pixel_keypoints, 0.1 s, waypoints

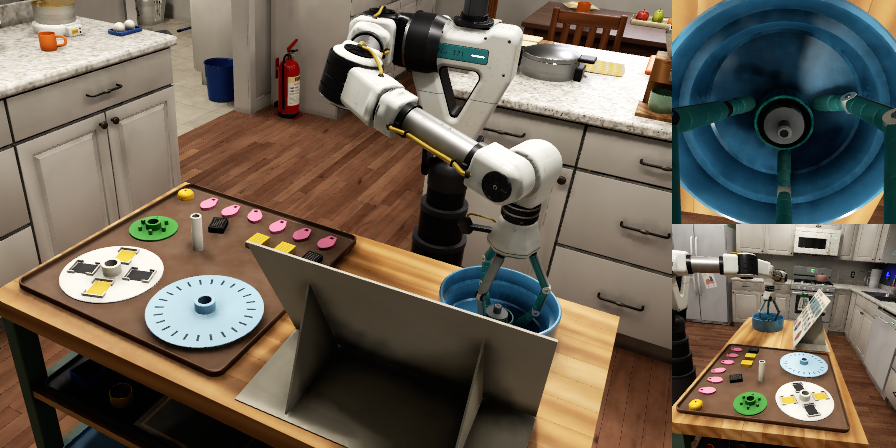R 285 164 1128, -5 86 50, 72 -31 62, 67, tips 0 -40 199, 34 20 199, -35 20 199. Base. Camera 728, 5 -86 -50

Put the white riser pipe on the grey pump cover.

R672527487646627488673600486t500500500i500500500m500500500 B500500500
